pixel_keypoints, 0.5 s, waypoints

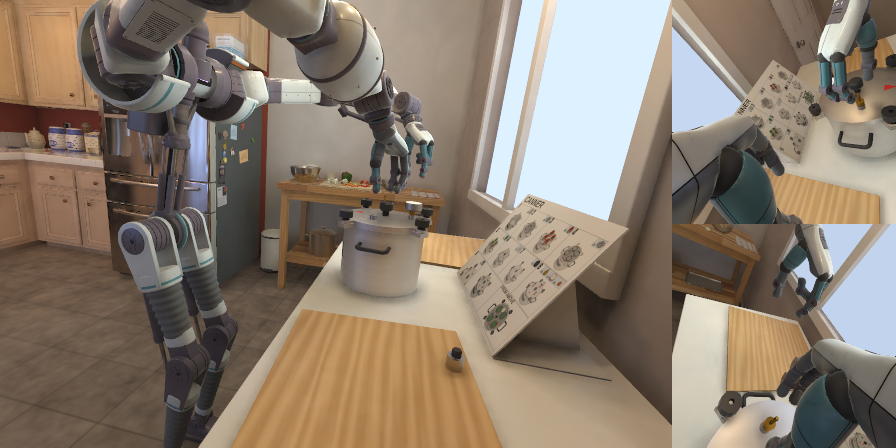R 138 -105 893, -9 97 23, 75 -8 65, 52, tips 21 22 153, 33 94 154, 9 94 154. L 270 -181 1104, -9 97 23, -45 -25 86, 37, tips 21 -19 154, 21 -97 155, 9 -55 93. Base. Camera 1213, 8 -97 -24

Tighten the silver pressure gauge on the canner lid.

R553380502540446506555446499t500502500i500500500m500500500 L582366500573418496582420504t500500500i500500500m500500500 B500500500
